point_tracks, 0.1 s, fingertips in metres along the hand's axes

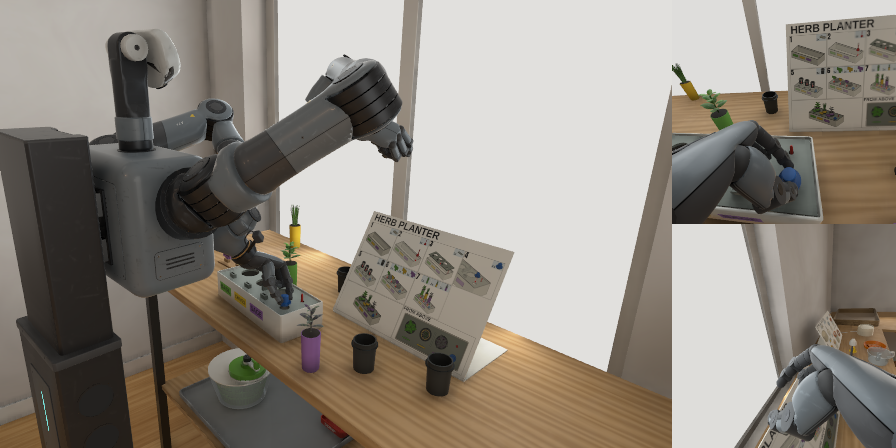R 144 -168 1119, 39 52 76, 82 19 -54, 18, tips 17 22 124, 26 70 125, 6 44 75, -13 40 66. L -131 180 1170, 37 93 -4, -45 14 -88, 7, tips 16 -28 123, 24 -58 125, 6 -45 63, -14 -42 56. Camera 616, 3 -96 -29
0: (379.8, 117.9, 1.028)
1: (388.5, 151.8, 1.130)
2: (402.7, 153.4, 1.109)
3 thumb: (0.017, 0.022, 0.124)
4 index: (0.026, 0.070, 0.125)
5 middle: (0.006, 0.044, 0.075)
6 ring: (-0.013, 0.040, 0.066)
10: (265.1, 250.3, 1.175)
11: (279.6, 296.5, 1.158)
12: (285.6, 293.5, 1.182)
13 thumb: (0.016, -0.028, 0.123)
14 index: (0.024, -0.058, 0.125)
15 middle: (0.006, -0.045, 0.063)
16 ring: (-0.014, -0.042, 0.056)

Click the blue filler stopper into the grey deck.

0: (379.9, 117.9, 1.028)
1: (388.6, 151.8, 1.129)
2: (402.8, 153.5, 1.109)
3 thumb: (0.017, 0.023, 0.124)
4 index: (0.026, 0.071, 0.125)
5 middle: (0.006, 0.044, 0.074)
10: (265.3, 252.3, 1.176)
11: (280.5, 298.2, 1.162)
12: (284.9, 295.9, 1.180)
13 thumb: (0.019, -0.038, 0.121)
14 index: (0.023, -0.046, 0.121)
16 ring: (-0.013, -0.042, 0.057)
